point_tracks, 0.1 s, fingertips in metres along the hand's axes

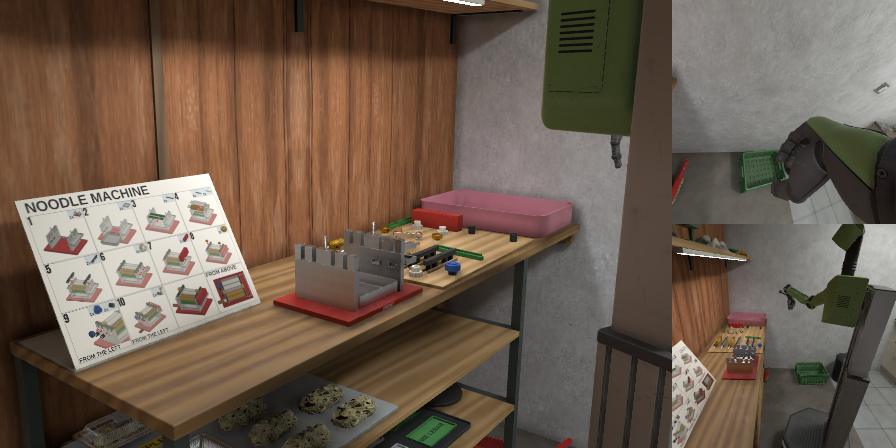R 716 -151 1625, -5 98 18, 96 0 27, 26, tips 15 26 125, 24 67 126, 6 67 125, -10 40 66. Base. Camera 469, 0 -98 -22
0: (631.3, 112.6, 1.604)
1: (617.0, 161.5, 1.619)
2: (632.8, 162.0, 1.632)
3 thumb: (0.015, 0.026, 0.125)
4 index: (0.024, 0.067, 0.126)
5 middle: (0.006, 0.067, 0.125)
6 ring: (-0.010, 0.040, 0.066)
base: (0.000, 0.000, 0.000)

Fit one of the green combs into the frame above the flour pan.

0: (631.1, 112.5, 1.604)
1: (616.9, 161.5, 1.619)
2: (632.7, 161.9, 1.632)
base: (0.000, 0.000, 0.124)
